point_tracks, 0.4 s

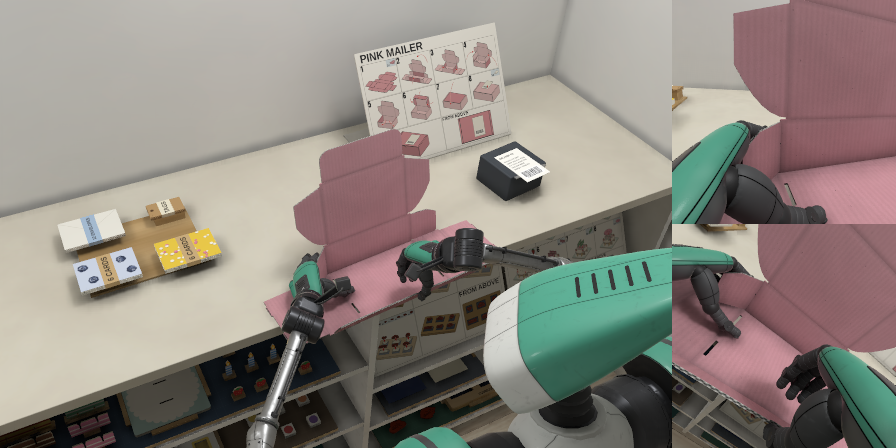R 158 124 1424, -5 72 70, -50 -62 60, 38, tips 15 19 124, 21 75 126, 4 69 126, -12 71 122, -28 73 109. L -5 115 1492, 50 10 86, 51 77 -39, 72, tips 33 -5 124, 20 -92 125, 4 -91 125, -12 -87 121, -26 -87 110. Base. Camera 1890, 2 -75 -66
0: (420.9, 243.1, 1.341)
1: (421.1, 294.2, 1.407)
2: (405.0, 274.9, 1.442)
3: (0.015, 0.019, 0.124)
4: (0.021, 0.075, 0.126)
5: (0.004, 0.069, 0.126)
6: (-0.012, 0.071, 0.122)
7: (-0.028, 0.073, 0.109)
10: (301.8, 275.1, 1.389)
11: (343.6, 294.9, 1.475)
12: (321.6, 260.3, 1.510)
13: (0.033, -0.005, 0.124)
14: (0.020, -0.092, 0.125)
15: (0.004, -0.091, 0.125)
16: (-0.012, -0.087, 0.121)
17: (-0.026, -0.087, 0.110)
base: (0.000, 0.000, 0.000)

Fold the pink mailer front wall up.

0: (402.1, 244.0, 1.338)
1: (403.4, 295.1, 1.403)
2: (389.9, 279.3, 1.434)
3: (0.015, 0.018, 0.124)
4: (0.021, 0.064, 0.126)
5: (0.004, 0.059, 0.126)
6: (-0.012, 0.062, 0.122)
7: (-0.028, 0.065, 0.109)
10: (302.3, 278.9, 1.401)
11: (343.3, 300.0, 1.486)
12: (320.7, 263.8, 1.523)
13: (0.015, 0.000, 0.124)
14: (0.021, -0.090, 0.125)
16: (-0.012, -0.086, 0.122)
17: (-0.028, -0.089, 0.109)
